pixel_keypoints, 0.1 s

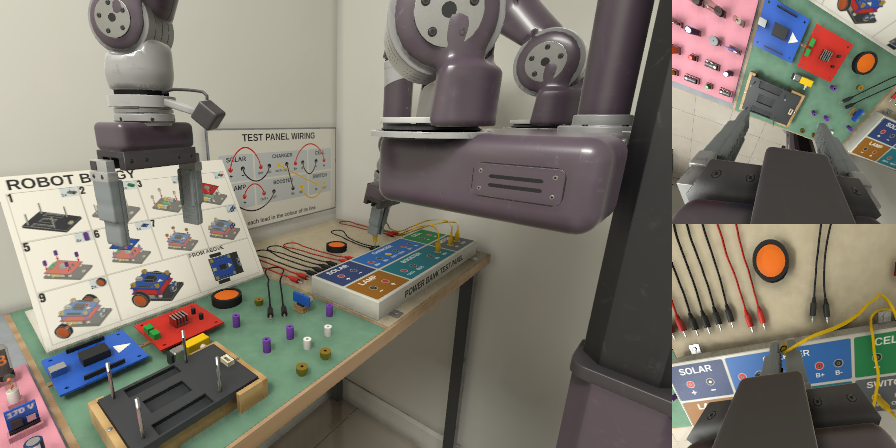R 104 14 940, -16 90 39, 66 -20 73, 11. L -222 0 454, -1 96 27, 47 -24 85, 94. Base. Camera 358, 1 -96 -27

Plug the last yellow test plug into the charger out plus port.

R555436474541505478546503473 L311351500 B500500500
